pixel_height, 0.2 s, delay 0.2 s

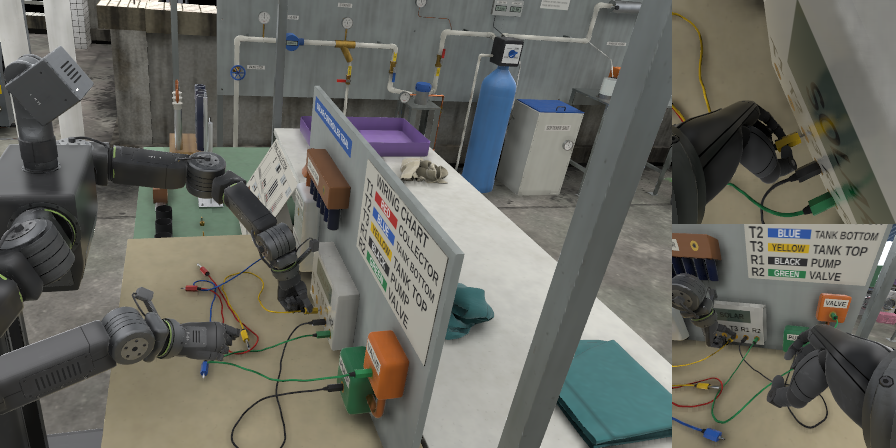R -154 689 826, 13 74 66, 98 -21 4, 15, tips 14 20 91, 14 59 91, 6 36 62, -8 34 55, -18 33 50. L 17 807 1084, 56 64 -52, 19 -72 -67, 3, tips 14 -28 90, 15 -49 91, 6 -38 53, -8 -36 46, -19 -35 43. Base. Camera 879, 4 46 89, 100 -10 0

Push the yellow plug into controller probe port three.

R217339190500500500499t500500500i499501500m500500499r500500500l500500500 L314313073500500500497t504478486i505520485m500500500r500501500l500500500 B500500500
